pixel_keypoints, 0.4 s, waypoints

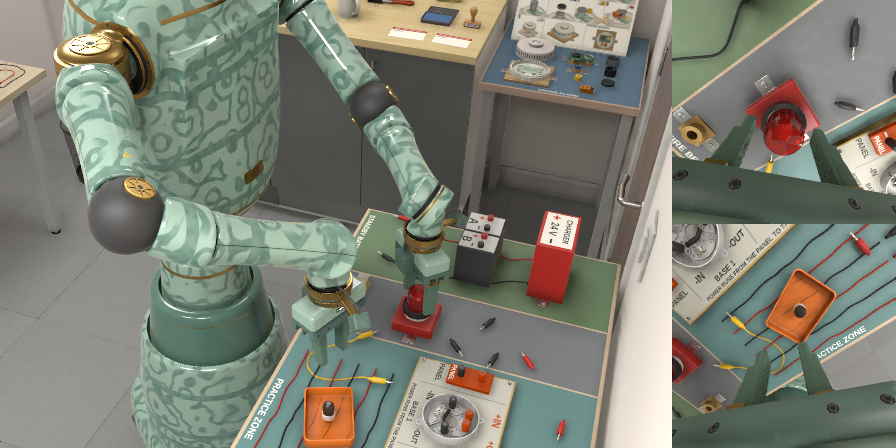R -7 195 1248, 2 78 63, -71 45 -54, 33. L 149 127 1437, 1 79 62, 40 56 -72, 63. Base. Camera 1046, 0 -79 -61

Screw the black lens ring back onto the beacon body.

R492601500506671500482698500 L583540509597634513564599504 B500500500
